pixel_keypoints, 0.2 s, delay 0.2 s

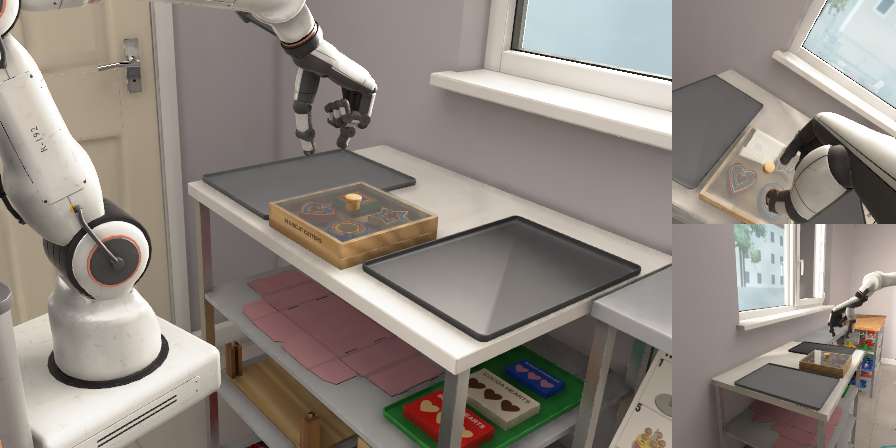R -16 -144 1231, -9 88 46, 81 -21 55, 28, tips 21 32 177, 22 101 178, 9 61 105, -14 57 93, -30 56 84. Base. Camera 1391, 3 -92 -39

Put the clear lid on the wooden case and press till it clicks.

done
